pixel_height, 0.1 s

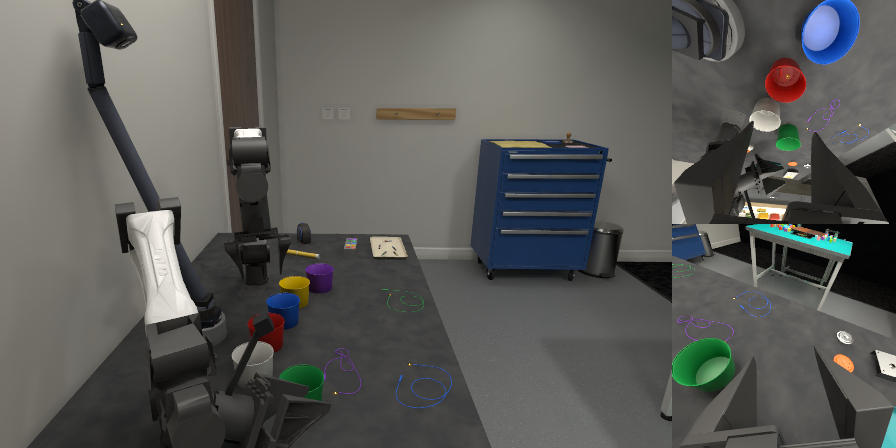R -36 440 532, 85 45 29, 45 -31 -84, 75. L -157 378 846, 11 95 -28, 98 -5 20, 75. Camera 557, 0 31 95, 100 0 0

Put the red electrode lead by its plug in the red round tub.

done
